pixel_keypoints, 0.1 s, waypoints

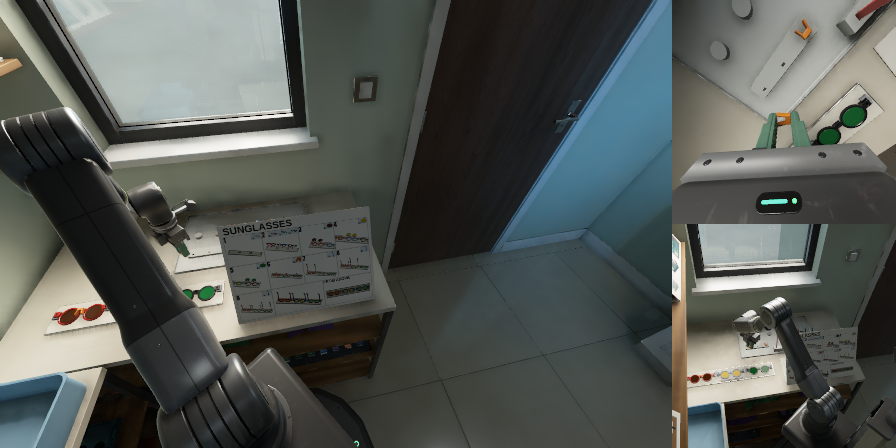R -502 89 882, 0 70 71, 83 40 -40, 19. Base. Head -46 45. Camera 777, 0 -70 -71

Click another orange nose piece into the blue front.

R323510483338547477343549491 B500500500
